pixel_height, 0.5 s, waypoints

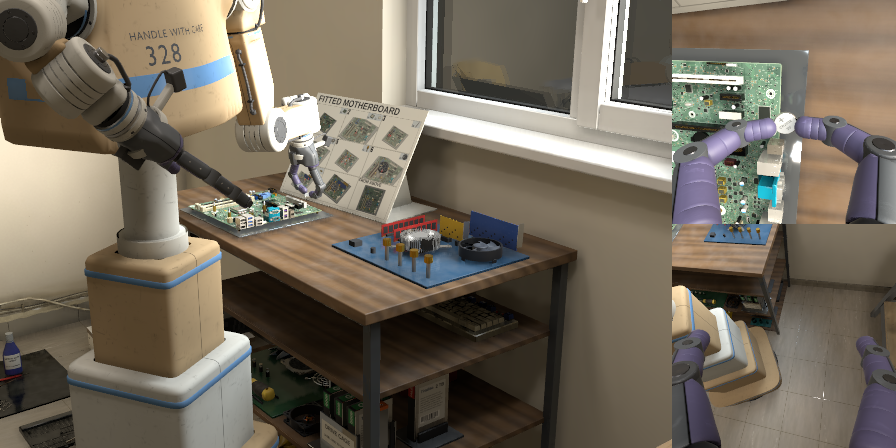R -170 281 1077, 48 65 59, 71 12 -70, 126, tips 0 -74 146, 0 74 147. L -75 584 2091, 8 97 24, 66 13 -74, 14, tips 0 17 130, 0 -14 130. Base. Camera 651, 0 30 95, 100 1 0

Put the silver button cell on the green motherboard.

R204181369 L271195048478480505486t500496498i500506497 B500500500
